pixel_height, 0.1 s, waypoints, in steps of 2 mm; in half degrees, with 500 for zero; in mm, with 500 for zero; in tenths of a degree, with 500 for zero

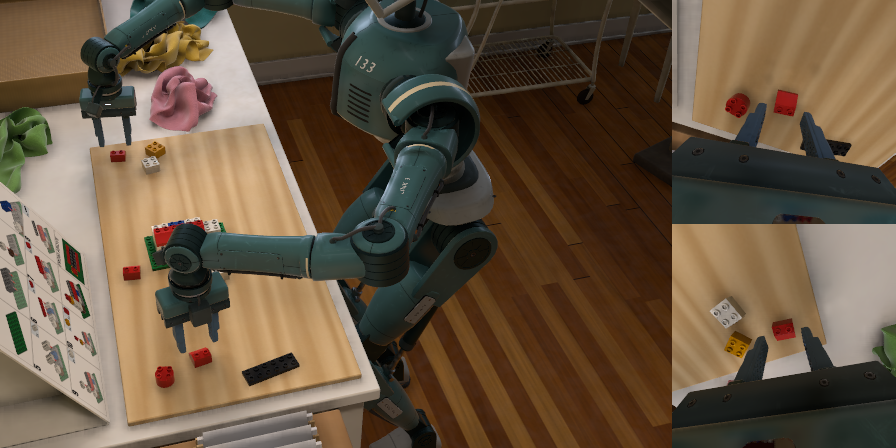R -449 1169 1611, 1 100 0, -99 1 -13, 46. L -205 1169 1040, 0 100 0, 89 0 45, 47. Base. Camera 2035, 2 66 75, 100 -3 0

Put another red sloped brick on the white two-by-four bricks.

R116149418500501500500 L196338433500500500500 B501500500
